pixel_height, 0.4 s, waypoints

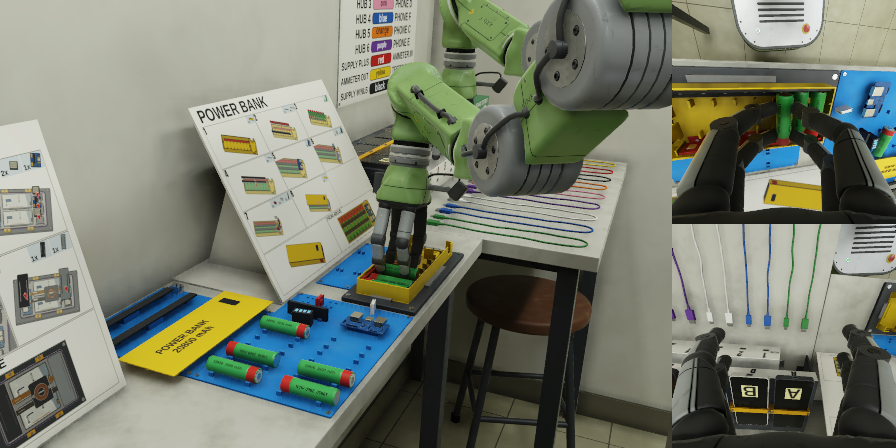R 233 276 1338, 0 100 0, -32 0 -95, 126, tips 18 -74 147, 18 74 147, -18 74 147, -18 -75 146. L 101 385 981, -8 98 -19, -40 -21 -89, 12, tips 19 14 146, 18 -14 146, -18 -14 146, -18 14 146. Base. Camera 420, 1 31 95, 100 -3 0

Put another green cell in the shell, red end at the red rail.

R452145144t500500500i500500500m500500500r500500500 L395264035500500500504t500503500i500498501m500498500r500503500
